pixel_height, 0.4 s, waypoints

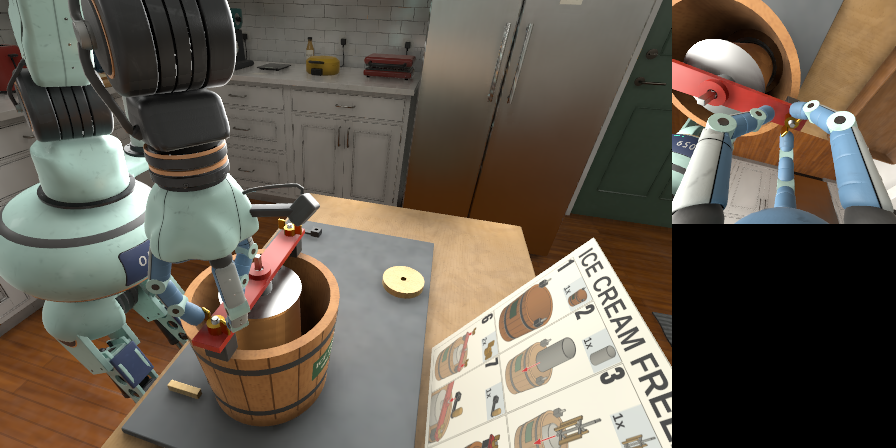R -113 270 265, 0 100 1, -42 1 -91, 28, tips 0 -21 147, 20 5 146, -19 15 147. Base. Camera 499, 1 53 85, 100 -2 0

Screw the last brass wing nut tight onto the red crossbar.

R221308229500539500486t500500499i497510501m504489497 B500500500
